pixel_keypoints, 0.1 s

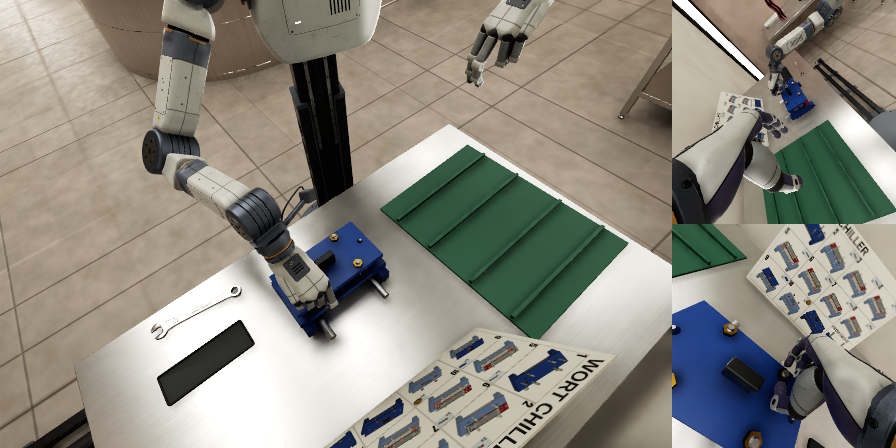R -39 144 716, 10 57 82, 68 56 -47, 14, tips 18 26 107, 18 67 108, 7 43 68, -10 41 59, -21 40 53. L 285 -288 653, 10 57 81, 77 -56 29, 70, tips 15 -5 125, 24 -89 125, 6 -89 125, -10 -40 66, -22 -40 59. Base. Camera 745, -10 -57 -82

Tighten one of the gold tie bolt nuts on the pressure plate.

R471563498475601492487607504t500500499i500501500m500501506r500499505l500499502 L672160499669249501636282498t500500500i500500500m500499500l500500500 B500500500
